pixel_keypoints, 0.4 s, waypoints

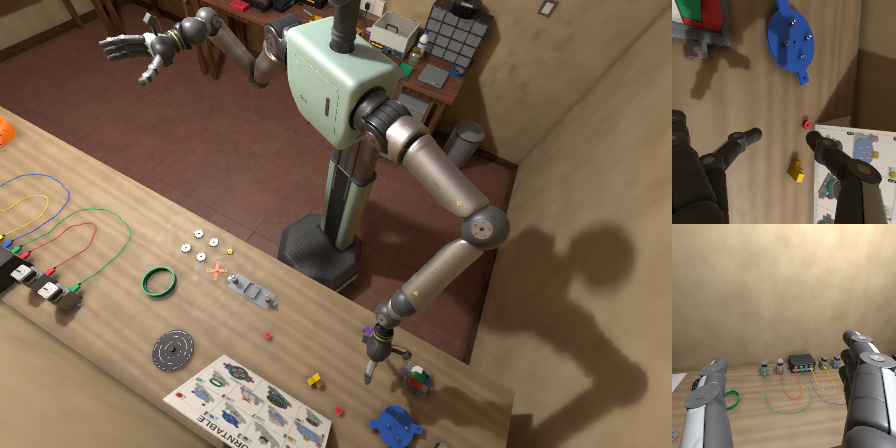R -602 -457 860, -64 66 -39, -75 -65 12, 126, tips 0 -75 145, 23 74 147, 0 74 147, -23 74 147. L 113 467 949, -16 90 41, -42 31 -85, 50, tips 0 35 145, 23 -102 129, 0 -33 146, -23 -101 130. Base. Camera 1153, 12 -50 -86

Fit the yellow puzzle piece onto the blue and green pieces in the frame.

R327235500 L519696480510742508506704507t500500500i500500500m500500500r500498498 B500500500
